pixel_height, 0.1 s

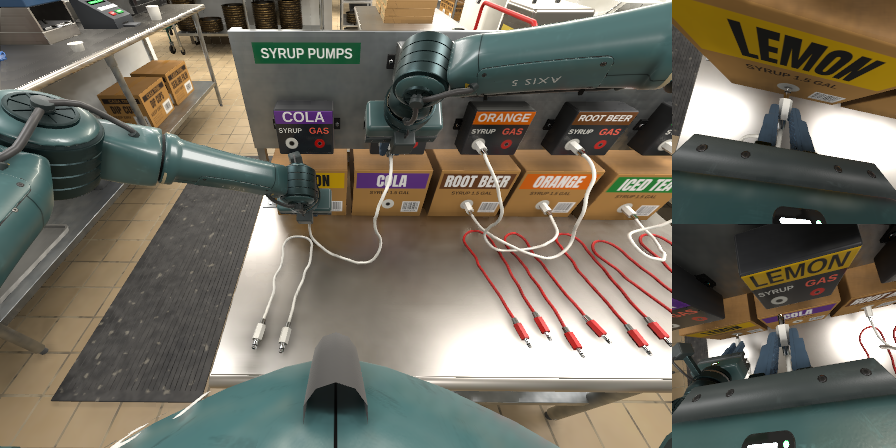R 103 274 467, 1 81 58, 100 -1 0, 16. L -65 465 495, 0 83 56, 100 0 -1, 16. Base. Head 0 46. Camera 520, 0 72 70, 100 0 0

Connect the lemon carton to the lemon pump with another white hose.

R389147246500500500484 L309209053500500500484 B500500500 E500500
